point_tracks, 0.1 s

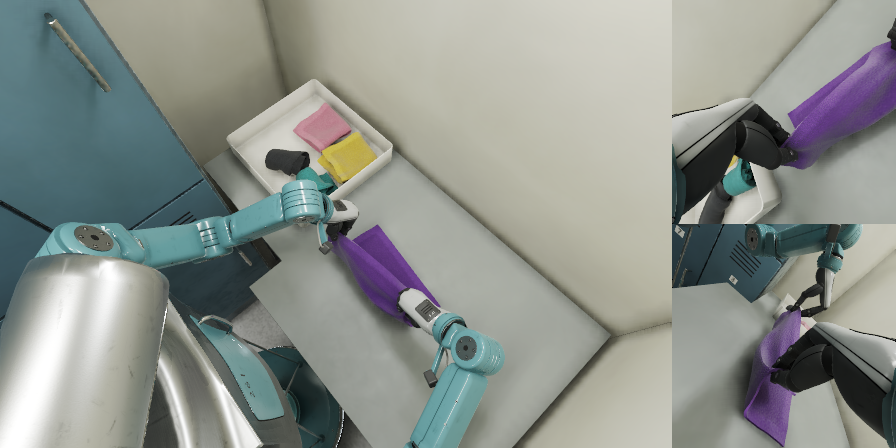R 153 189 852, -9 22 97, -58 -80 13, 0, tips 15 37 125, 22 48 125, 4 46 125. L 7 24 904, -10 54 84, -78 48 -40, 0, tips 15 -35 125, 22 -48 125, 6 -46 125. Base. Camera 1744, -7 -43 -90
0: (419.3, 306.7, 0.735)
1: (405.8, 311.0, 0.850)
2: (400.4, 303.6, 0.853)
3: (0.015, 0.037, 0.125)
4: (0.022, 0.048, 0.125)
5: (0.004, 0.046, 0.125)
10: (344.0, 204.0, 0.804)
11: (334.6, 235.2, 0.900)
12: (341.2, 231.1, 0.908)
13: (0.015, -0.035, 0.125)
14: (0.022, -0.048, 0.125)
15: (0.006, -0.046, 0.125)
base: (0.000, 0.000, 0.000)

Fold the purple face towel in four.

0: (419.7, 306.6, 0.735)
1: (406.3, 311.0, 0.850)
2: (400.8, 303.6, 0.853)
3: (0.019, 0.067, 0.111)
4: (0.019, 0.029, 0.115)
5: (0.005, 0.037, 0.119)
10: (345.1, 203.1, 0.805)
11: (335.6, 234.4, 0.901)
12: (342.1, 230.3, 0.909)
13: (0.019, -0.066, 0.111)
14: (0.018, -0.029, 0.115)
15: (0.005, -0.037, 0.119)
